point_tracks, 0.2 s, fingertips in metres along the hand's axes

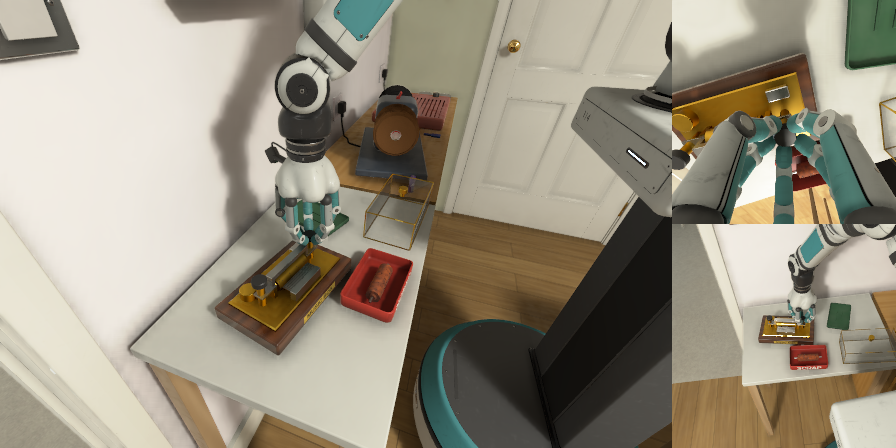R -49 14 572, -2 81 58, 98 13 -15, 21, tips 0 -18 148, 18 -6 147, 11 15 147, -11 14 147, -16 -5 148. Camera 443, 2 -81 -59
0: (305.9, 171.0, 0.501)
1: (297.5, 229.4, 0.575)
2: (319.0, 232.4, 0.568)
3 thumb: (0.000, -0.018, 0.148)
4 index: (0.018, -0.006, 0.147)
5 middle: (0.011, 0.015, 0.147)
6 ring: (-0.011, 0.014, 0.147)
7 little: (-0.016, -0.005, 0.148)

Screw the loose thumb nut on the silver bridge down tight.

0: (305.8, 171.4, 0.502)
1: (302.6, 229.3, 0.577)
2: (313.8, 233.1, 0.568)
3 thumb: (0.000, -0.007, 0.142)
4 index: (0.004, -0.001, 0.140)
5 middle: (0.003, 0.005, 0.139)
6 ring: (-0.002, 0.004, 0.139)
7 little: (-0.002, -0.001, 0.139)
